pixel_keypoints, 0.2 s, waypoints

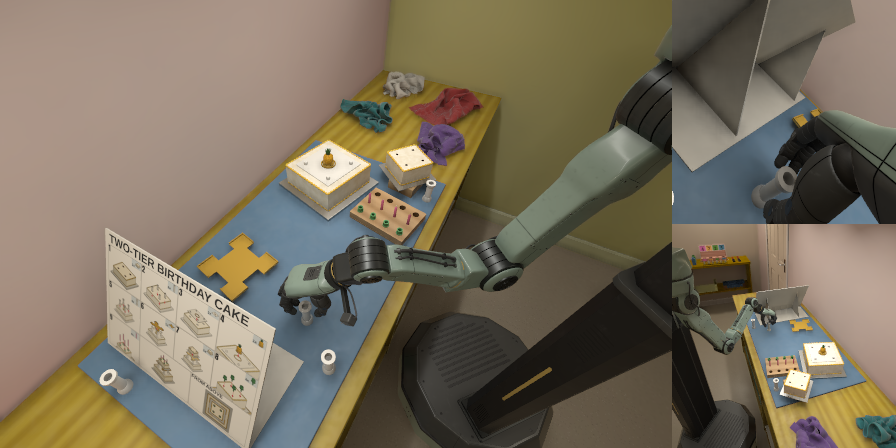R -71 203 772, -3 65 76, -97 -21 14, 40, tips 20 27 149, 31 86 150, 8 86 150, -13 48 79. Base. Camera 790, -1 -66 -75

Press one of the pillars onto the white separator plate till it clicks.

R467589506483631504457621506t500499500m500501501r500500501 B500500500
